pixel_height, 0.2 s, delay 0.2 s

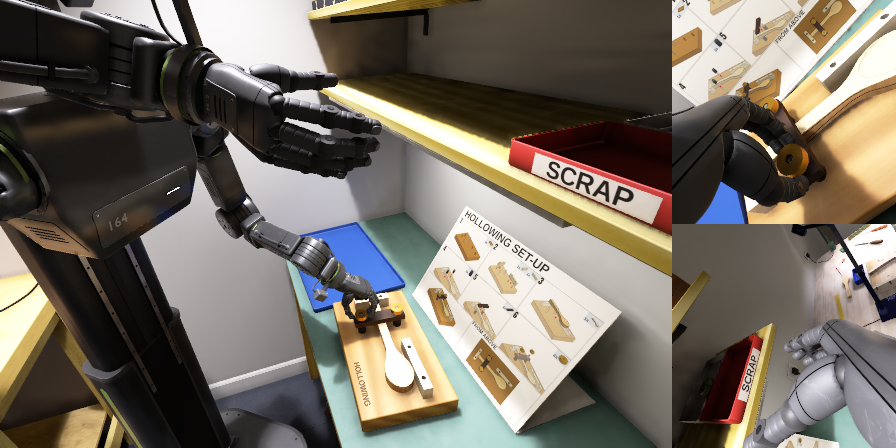R 4 58 310, 92 16 35, 29 30 -91, 81, tips 13 -10 103, 18 89 104, 3 90 105, -11 90 102, -24 88 86. L 9 601 614, 1 100 -1, -99 1 -14, 31, tips 13 -18 104, 20 -61 105, 5 -61 105, -8 -34 53, -19 -34 47. Base. Camera 703, -4 49 87, 100 8 0

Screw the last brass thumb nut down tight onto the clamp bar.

R344103646500500500500 L359312102500505500492t499496500i500504500m500504500r500500502l501501503 B500500500
